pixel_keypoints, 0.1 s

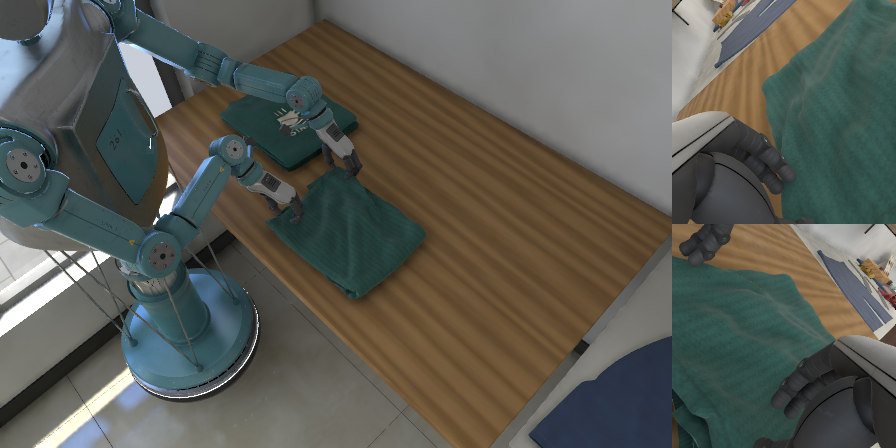R -125 -26 1307, 7 60 80, 91 28 -29, 29, tips 16 27 123, 21 70 125, 4 72 125. L 12 -141 1382, 7 60 80, -80 -44 40, 34, tips 15 -23 124, 21 -73 125, 4 -73 125. Base. Camera 1888, -6 -59 -80

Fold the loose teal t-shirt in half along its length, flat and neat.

R440439511438481512459491509t499494500i500503500m500502500 L500372511493415511512430508t500504500i500499500m500500501 B500500500
